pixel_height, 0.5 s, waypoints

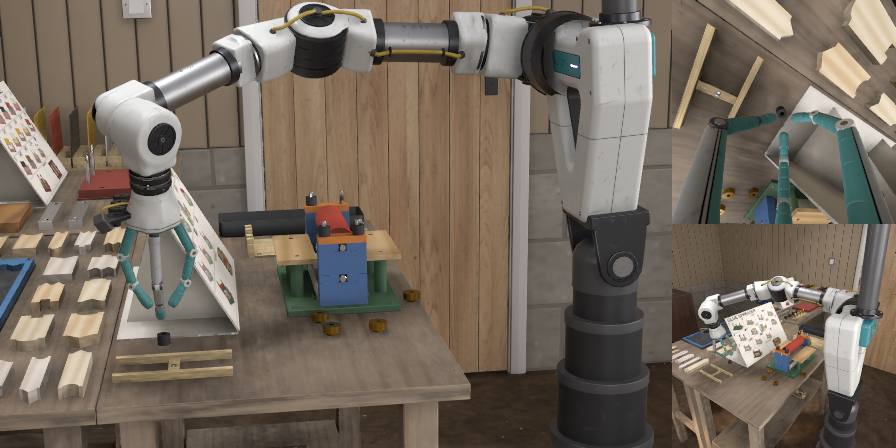R -281 520 1630, -3 96 27, -13 -28 95, 28, tips 0 -20 200, 17 10 200, -17 10 200. Base. Camera 588, -1 24 97, 100 2 0

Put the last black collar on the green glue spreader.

R161334016500500500501t500501500i500500500m500500500 B500500500
